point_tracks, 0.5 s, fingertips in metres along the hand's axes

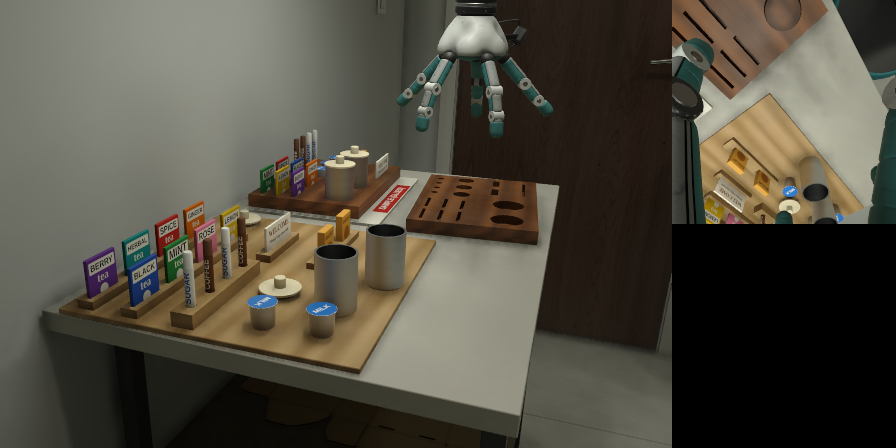R 201 -163 970, -1 94 33, -35 30 -89, 158, tips 0 -90 147, 113 -37 129, 53 73 147, -53 73 147, -113 -37 129. Base. Camera 1174, 1 -95 -33
0: (472.8, 34.9, 0.931)
1: (475.4, 108.3, 1.049)
2: (455.9, 126.3, 0.891)
3 thumb: (0.000, -0.090, 0.147)
4 index: (0.113, -0.037, 0.129)
5 middle: (0.053, 0.073, 0.147)
6 ring: (-0.053, 0.073, 0.147)
7 little: (-0.113, -0.037, 0.129)
base: (0.000, 0.000, 0.000)

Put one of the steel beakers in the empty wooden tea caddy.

0: (463.7, 38.6, 0.914)
1: (470.5, 113.2, 1.028)
2: (443.0, 131.3, 0.879)
3 thumb: (0.000, -0.083, 0.147)
5 middle: (0.049, 0.067, 0.147)
6 ring: (-0.049, 0.067, 0.147)
